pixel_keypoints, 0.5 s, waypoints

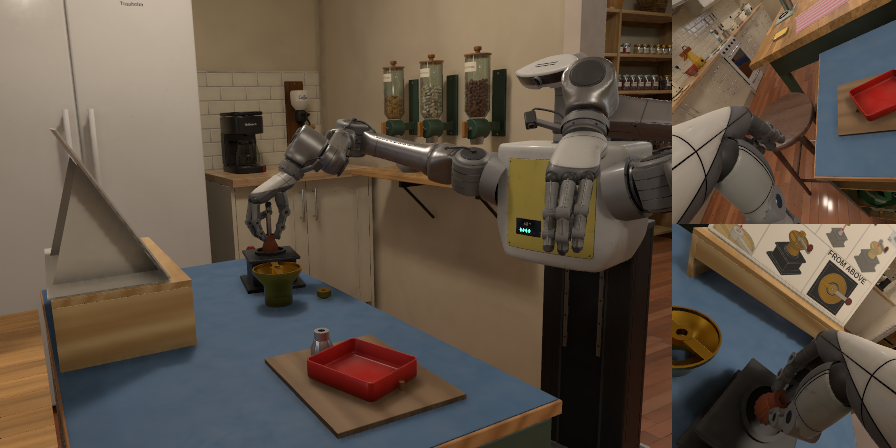R -157 24 1363, 3 98 19, -94 10 -34, 16, tips 16 34 134, 26 66 135, 7 67 136, -11 45 62. L 325 14 828, 4 98 19, 49 -18 85, 104, tips 9 10 133, 25 -112 135, 6 -113 135, -11 -113 131. Base. Camera 390, -4 -98 -18

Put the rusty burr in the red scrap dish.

R431428498438503496429504500t501522492i498490497m499487494r500502499 L727388500 B500500500
